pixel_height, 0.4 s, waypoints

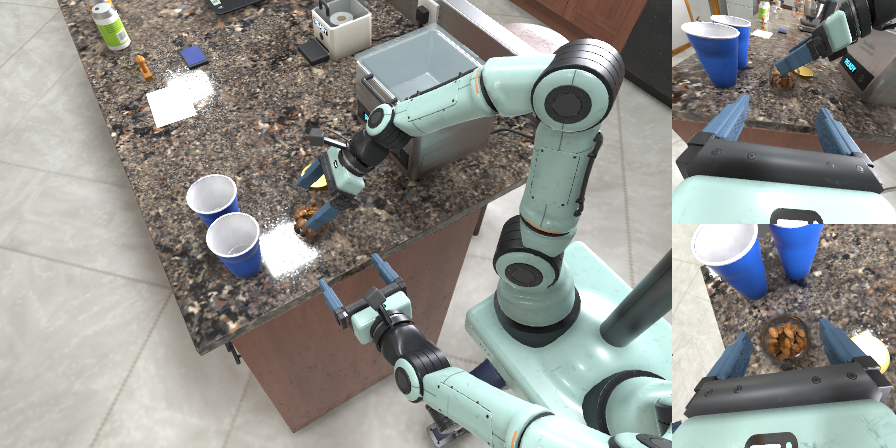R -95 726 558, -69 71 -15, -21 0 98, 94. L -16 727 393, -44 26 86, 89 0 46, 94. Camera 811, -5 82 57, 100 6 0

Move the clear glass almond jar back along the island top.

R303217039500500500500
